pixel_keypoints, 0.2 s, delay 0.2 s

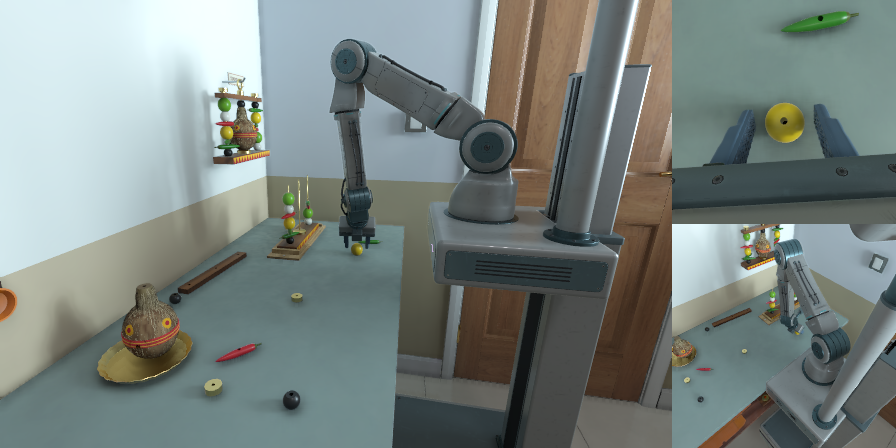R 70 67 1172, 4 62 78, 100 3 -7, 56. Base. Camera 434, 1 -96 -28

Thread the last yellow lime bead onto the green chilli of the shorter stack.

R520503505509536504531537504 B500500500
